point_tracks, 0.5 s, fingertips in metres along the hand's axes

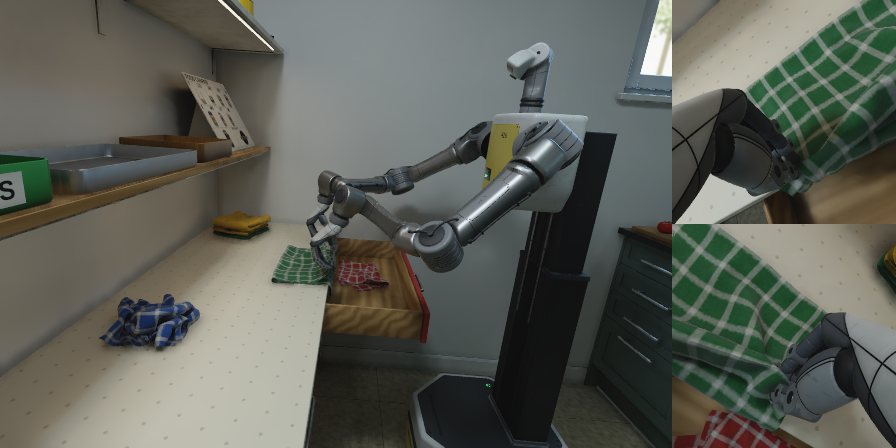R -47 61 1499, 38 90 23, -92 36 14, 0, tips 18 47 133, 25 58 136, 7 56 135, -11 51 131. L -24 132 1233, 20 94 26, 98 -19 -6, 0, tips 18 -45 134, 25 -58 136, 7 -57 136, -11 -51 131. Base. Camera 1313, 7 -96 -26
0: (311.6, 211.1, 1.472)
1: (325.6, 237.2, 1.497)
2: (321.0, 239.0, 1.500)
3 thumb: (0.018, 0.047, 0.133)
4 index: (0.025, 0.058, 0.136)
5 middle: (0.007, 0.056, 0.135)
6 ring: (-0.011, 0.051, 0.131)
10: (320.0, 228.8, 1.201)
11: (330.6, 262.4, 1.232)
12: (324.7, 263.5, 1.233)
13 thumb: (0.018, -0.045, 0.134)
14 index: (0.025, -0.058, 0.136)
15 middle: (0.007, -0.057, 0.136)
16 ring: (-0.011, -0.051, 0.131)
base: (0.000, 0.000, 0.000)

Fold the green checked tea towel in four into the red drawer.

0: (311.2, 216.6, 1.478)
1: (326.6, 241.9, 1.502)
2: (322.2, 243.8, 1.505)
3 thumb: (0.022, 0.079, 0.115)
4 index: (0.020, 0.034, 0.124)
5 middle: (0.005, 0.045, 0.130)
10: (321.5, 234.8, 1.207)
11: (332.3, 268.0, 1.237)
12: (326.4, 269.2, 1.238)
13 thumb: (0.019, -0.054, 0.131)
14 index: (0.024, -0.051, 0.133)
15 middle: (0.007, -0.054, 0.134)
